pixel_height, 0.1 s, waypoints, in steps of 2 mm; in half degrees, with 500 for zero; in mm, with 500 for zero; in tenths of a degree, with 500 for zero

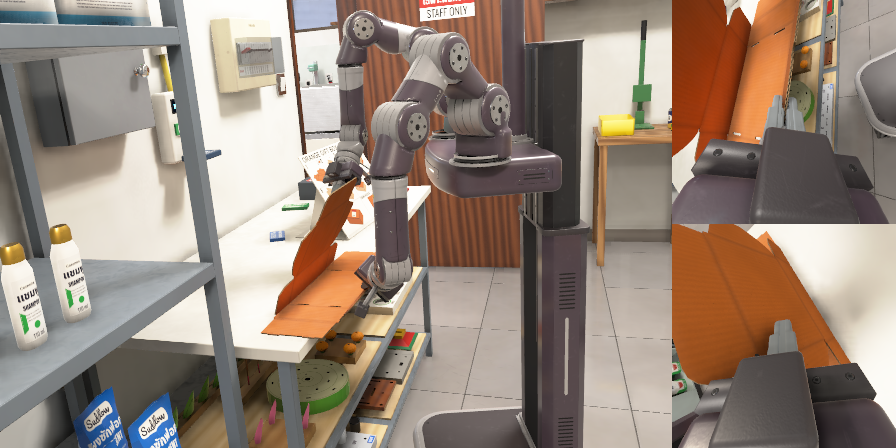R -37 375 1511, -29 73 -62, -74 23 63, 0. L 31 518 1320, -20 49 85, 67 70 -24, 7. Base. Camera 1339, -2 27 96, 100 9 0

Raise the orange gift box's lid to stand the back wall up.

R306200492498500500500 L362281415488500466493 B500500500
